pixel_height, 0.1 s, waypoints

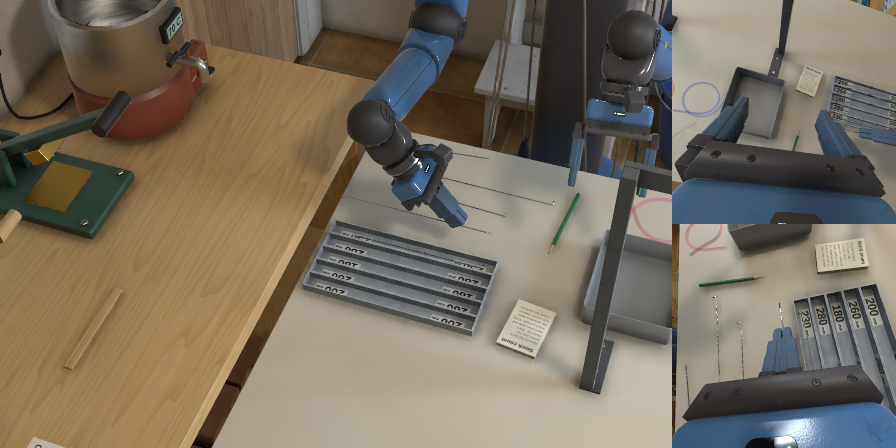R 122 1384 1227, 60 76 -25, -38 0 -92, 0. L 344 1255 1171, -17 78 -61, -96 0 27, 94. Camera 1453, -4 75 66, 100 5 0

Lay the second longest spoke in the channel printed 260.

R444251068500500500499 L607183198501500500500
